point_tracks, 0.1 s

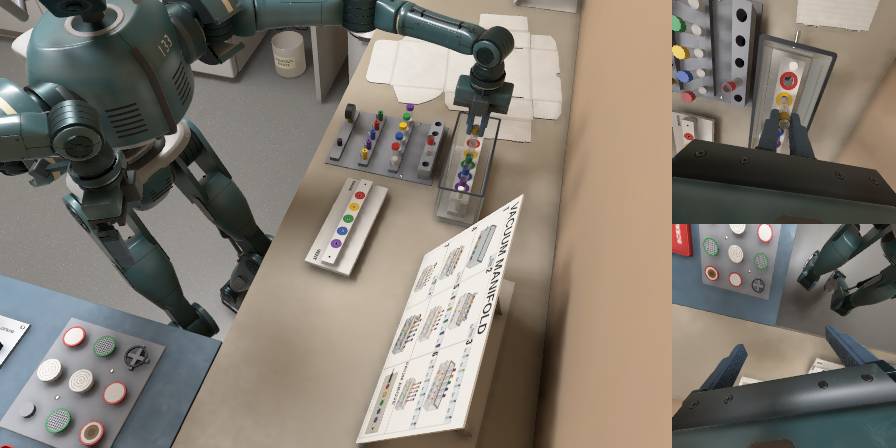R -328 8 876, 3 62 79, -15 -78 61, 110. L 307 -208 1214, 4 61 79, 95 23 -23, 15. Base. Camera 992, -4 -61 -79
0: (100.5, 176.4, 0.782)
1: (125.0, 261.6, 0.836)
2: (131.4, 197.4, 0.916)
10: (484.3, 83.9, 1.119)
11: (482.9, 129.6, 1.210)
12: (466.9, 126.6, 1.218)
base: (0.000, 0.000, 0.000)

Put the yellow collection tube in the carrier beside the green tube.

0: (100.5, 176.4, 0.781)
1: (125.0, 261.6, 0.836)
2: (131.5, 197.4, 0.916)
10: (482.3, 93.5, 1.138)
11: (480.1, 137.6, 1.229)
12: (466.2, 134.9, 1.236)
